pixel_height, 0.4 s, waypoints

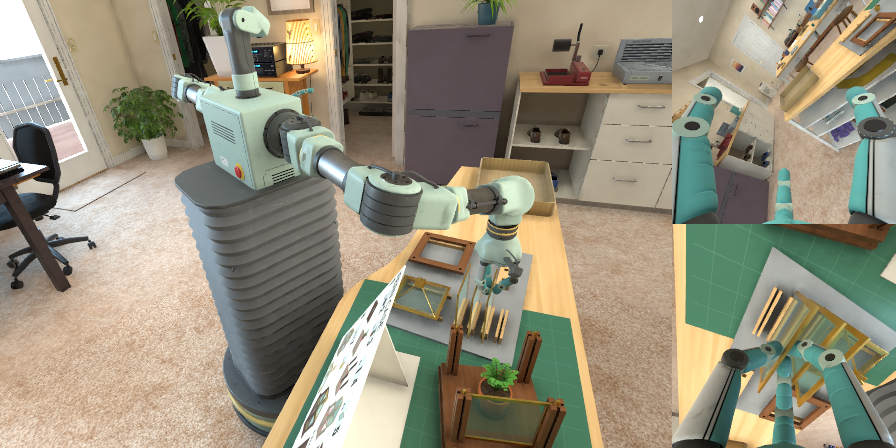R 318 609 668, 0 100 0, -87 0 49, 7, tips 0 -11 147, 10 6 147, -11 6 147. L -139 406 1540, 95 13 -29, -31 36 -88, 142, tips 0 82 147, 71 -41 147, -71 -41 147. Base. Camera 740, -4 52 85, 100 7 0

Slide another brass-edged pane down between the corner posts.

R490286131500500500494t500501499i498498498m507495499 L308111334500500500500 B500500500
